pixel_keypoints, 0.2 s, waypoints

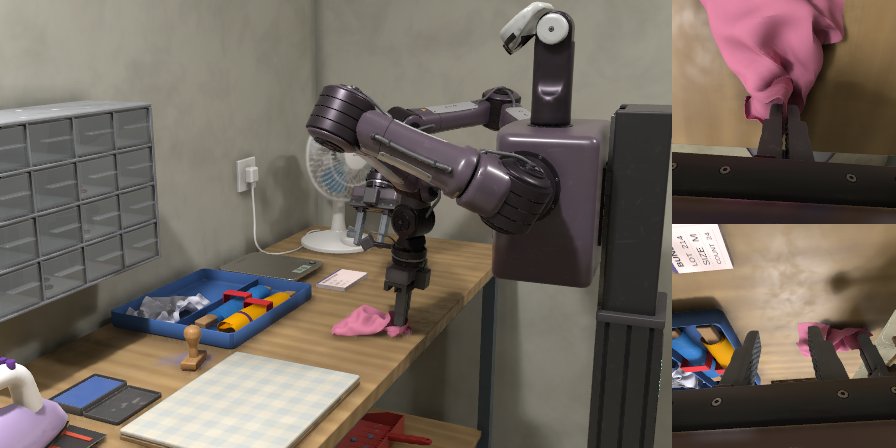R 74 39 1743, -20 96 -19, 89 10 -44, 44. L 129 189 1549, -9 95 29, 45 -22 87, 3. Base. Camera 1405, -1 -97 -24

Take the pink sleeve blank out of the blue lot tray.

R542449500 L570556500568634508558647492 B500500500
